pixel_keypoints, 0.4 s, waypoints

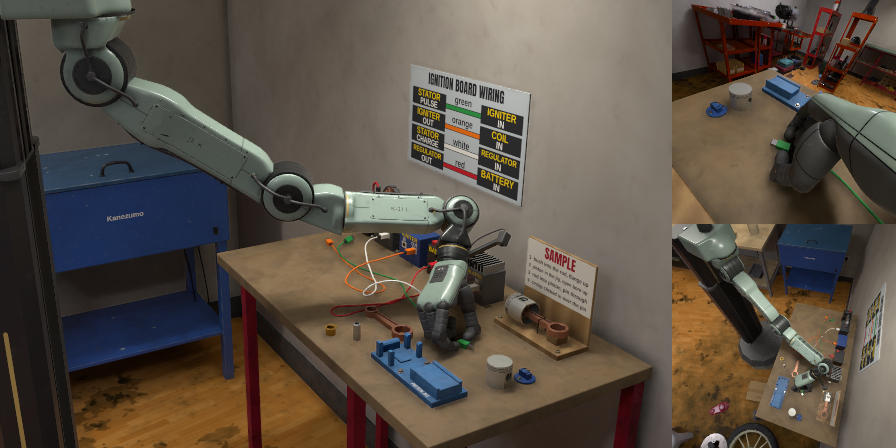R 236 231 1497, 28 96 5, -68 23 -69, 12, tips 23 34 128, 23 79 131, 8 52 89, -13 48 80. Base. Camera 734, 0 -94 -35

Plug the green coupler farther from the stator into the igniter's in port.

R607592500627681498621686503t502521491i504480491m500500494r500500494 B500500500
